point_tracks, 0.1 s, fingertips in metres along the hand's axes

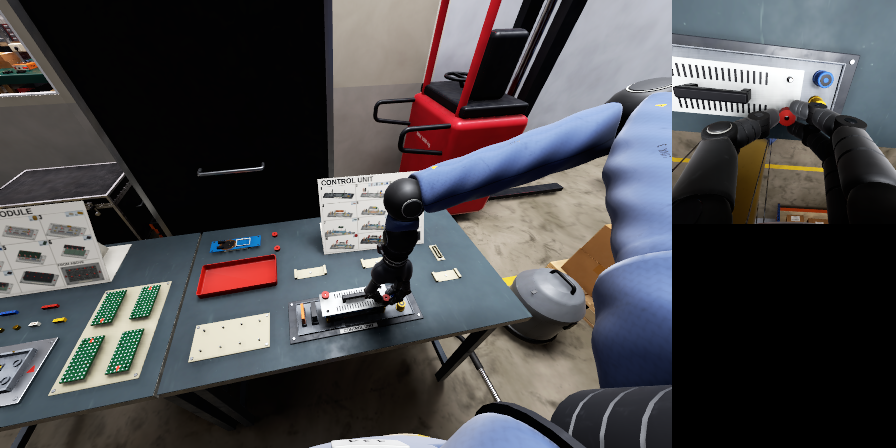R 149 221 747, 1 73 68, 97 -16 16, 10, tips 0 -17 176, 15 16 177, -15 15 177. Base. Head -12 43. Camera 776, 0 -73 -68
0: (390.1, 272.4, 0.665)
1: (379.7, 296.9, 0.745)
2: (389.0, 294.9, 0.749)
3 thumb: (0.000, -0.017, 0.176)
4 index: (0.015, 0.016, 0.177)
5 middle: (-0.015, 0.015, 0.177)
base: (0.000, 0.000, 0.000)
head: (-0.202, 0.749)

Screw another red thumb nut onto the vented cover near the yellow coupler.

0: (390.4, 272.3, 0.666)
1: (381.3, 294.9, 0.750)
2: (387.9, 296.1, 0.747)
3 thumb: (0.000, -0.005, 0.171)
4 index: (0.015, 0.007, 0.174)
5 middle: (-0.015, 0.006, 0.174)
head: (-0.204, 0.750)
